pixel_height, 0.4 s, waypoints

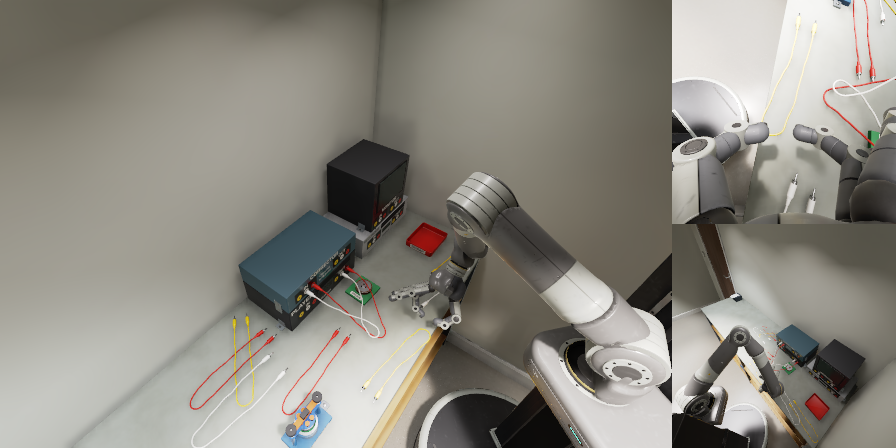R 285 946 600, -43 79 -43, -84 -18 51, 28, tips 0 -30 157, 30 125 157, 0 21 160, -30 125 157. Base. Camera 1017, 0 67 75, 100 1 0

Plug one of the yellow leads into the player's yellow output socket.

R404342067489491500485t500506500i500498502m500494497r500498501 B500500500
